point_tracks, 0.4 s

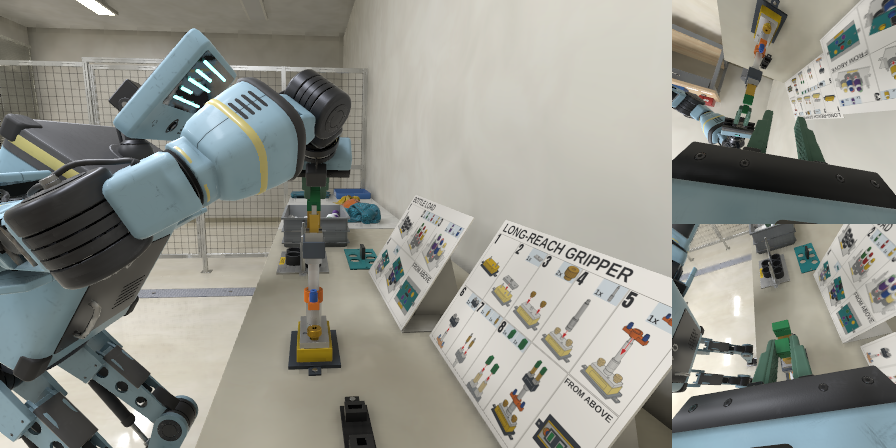R -38 -60 687, -6 49 87, 100 0 7, 17. L -26 -147 939, 30 71 -63, 93 -6 36, 31. Base. Camera 407, 1 -98 -20
0: (315.2, 146.9, 0.582)
1: (304.0, 190.1, 0.685)
2: (324.4, 190.2, 0.688)
10: (312.4, 137.5, 1.015)
11: (334.1, 164.6, 0.948)
12: (314.9, 164.7, 0.930)
base: (0.000, 0.000, 0.000)

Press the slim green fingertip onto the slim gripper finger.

0: (314.3, 152.9, 0.584)
1: (307.6, 195.0, 0.688)
2: (318.5, 195.1, 0.690)
10: (312.5, 137.4, 1.015)
11: (334.2, 164.5, 0.948)
12: (315.0, 164.6, 0.930)
